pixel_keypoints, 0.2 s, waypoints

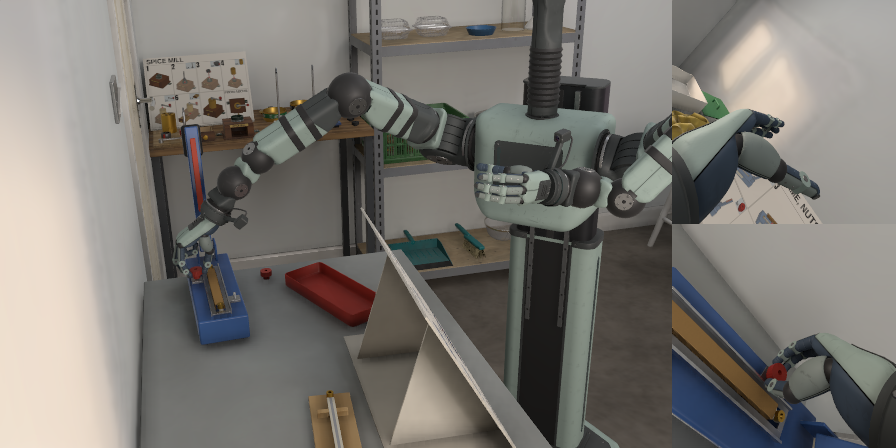R -292 96 1593, 3 93 38, -97 13 -23, 18, tips 13 23 104, 20 53 105, 5 54 105, -8 34 52. L 240 -82 1251, -97 -20 12, 18 -28 94, 81, tips 13 10 103, 18 -89 104, 3 -89 105, -11 -90 102. Base. Camera 755, -4 -93 -37

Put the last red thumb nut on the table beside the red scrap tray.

R353488500364564501355569498t501520493i498490496m500491496r500500499 L718444500 B500500500
